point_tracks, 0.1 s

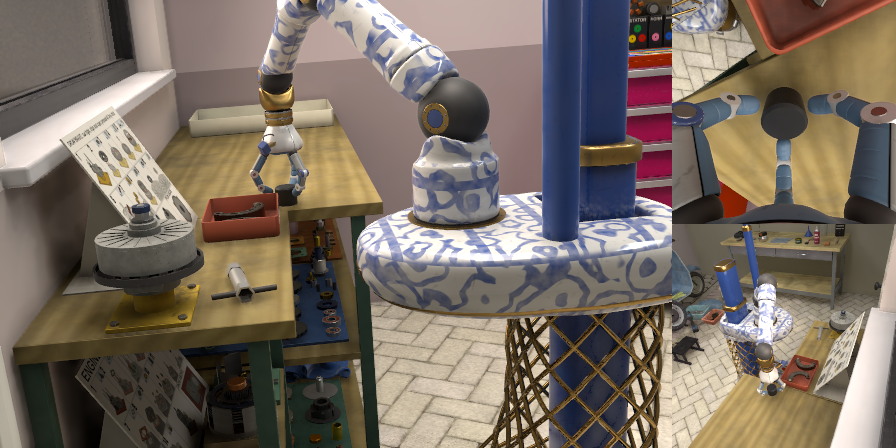R -110 -72 1701, 8 96 28, -65 -17 74, 56, tips 0 -36 137, 31 17 137, -31 18 137. Camera 1225, -7 -96 -28
0: (279.9, 136.3, 1.667)
1: (295.7, 192.7, 1.673)
2: (274.9, 188.1, 1.729)
3: (0.000, -0.036, 0.137)
4: (0.031, 0.017, 0.137)
5: (-0.031, 0.018, 0.137)

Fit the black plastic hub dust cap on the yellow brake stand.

0: (280.4, 138.7, 1.668)
1: (296.1, 195.1, 1.674)
2: (275.2, 190.4, 1.730)
3: (0.000, -0.035, 0.137)
4: (0.031, 0.018, 0.137)
5: (-0.031, 0.017, 0.137)
